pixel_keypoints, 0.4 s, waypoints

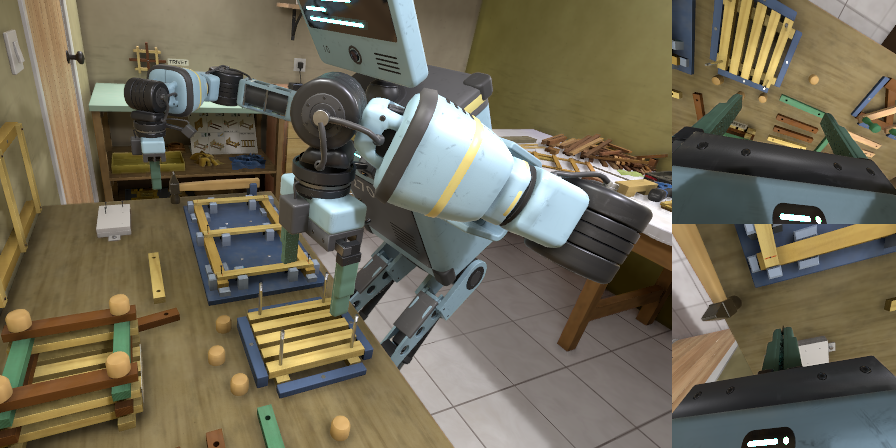R -436 -99 997, -10 88 46, 41 45 -79, 2. L -29 67 515, -11 89 45, 56 43 -71, 110. Base. Camera 505, 11 -89 -45

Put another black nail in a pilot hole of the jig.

R351370534355437530355442537 L485446500 B500500500
